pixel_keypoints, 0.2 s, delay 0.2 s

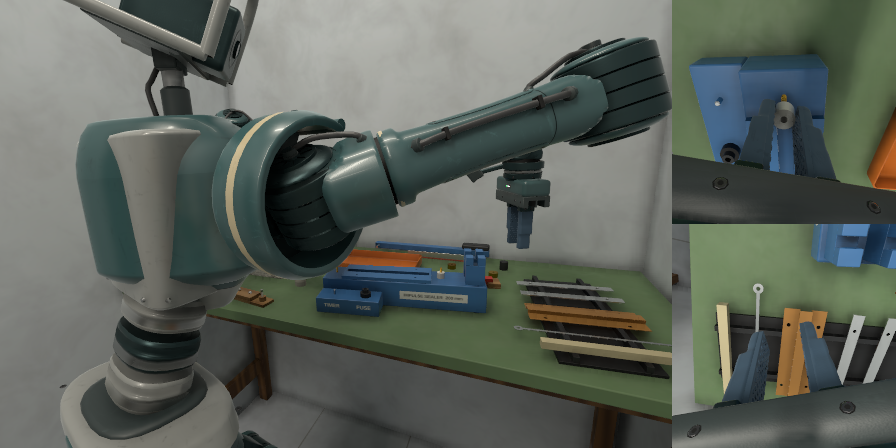R 357 31 672, 6 97 22, 2 -22 97, 28. L 1 81 876, 6 97 23, 51 -23 83, 17. Base. Camera 391, -6 -97 -23

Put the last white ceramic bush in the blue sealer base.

R683430500686527500674517500 L497482502501548494498552510 B500500500
